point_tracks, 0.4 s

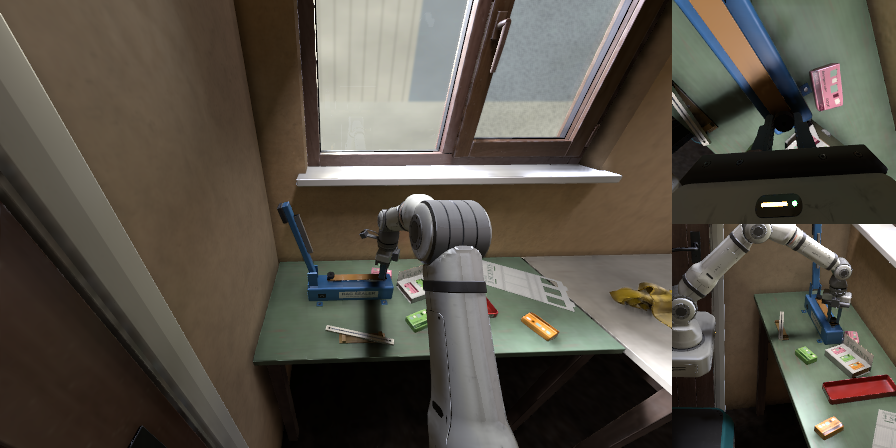R 176 181 835, 0 86 51, 41 -47 78, 27. Camera 688, 0 -86 -51
0: (385.8, 245.6, 0.773)
1: (380.7, 275.8, 0.816)
2: (383.7, 267.8, 0.853)

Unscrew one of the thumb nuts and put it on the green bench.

0: (385.7, 245.1, 0.772)
1: (385.9, 274.9, 0.816)
2: (378.5, 267.7, 0.849)
